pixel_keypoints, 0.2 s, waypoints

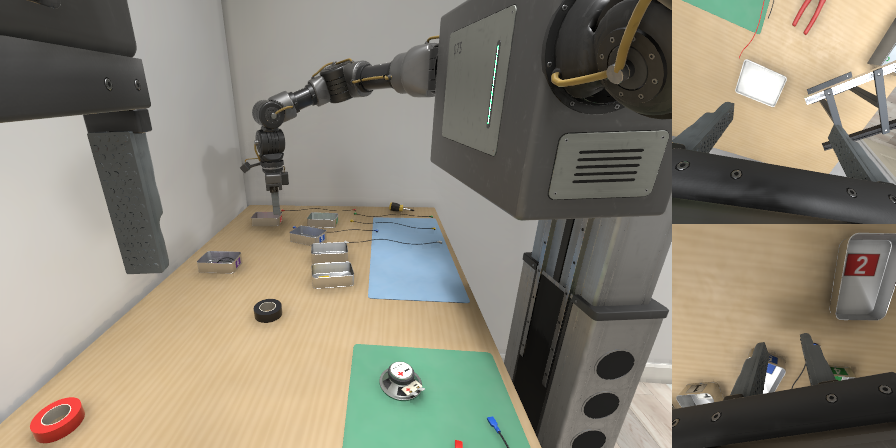R -189 -50 1090, 2 93 36, -17 -35 92, 38. L -103 36 130, 3 93 36, 3 36 -93, 110. Base. Camera 433, -3 -93 -36

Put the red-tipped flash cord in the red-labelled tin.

R448416544450474543450465541 L111099498
